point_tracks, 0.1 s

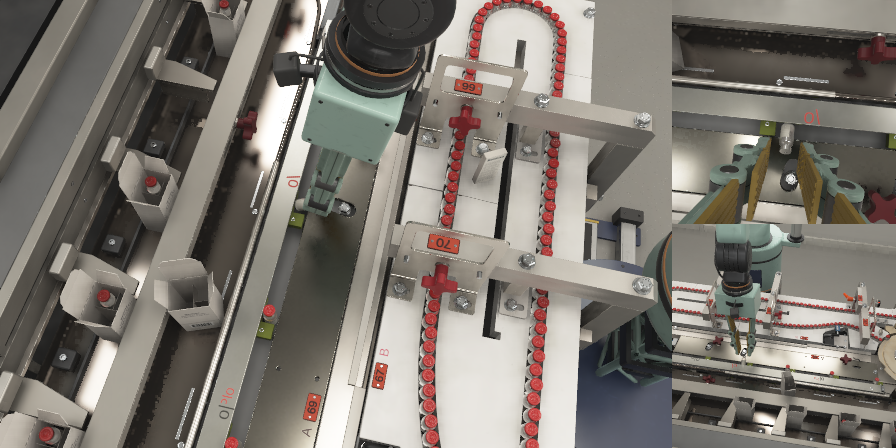R -16 -46 761, -20 44 88, 25 -84 48, 30. Camera 709, 3 -43 -90
0: (342.4, 132.4, 0.656)
1: (316.9, 202.9, 0.749)
2: (327.2, 170.3, 0.773)

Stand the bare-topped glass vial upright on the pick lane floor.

0: (342.5, 139.5, 0.666)
1: (318.1, 205.8, 0.761)
2: (326.9, 178.1, 0.782)
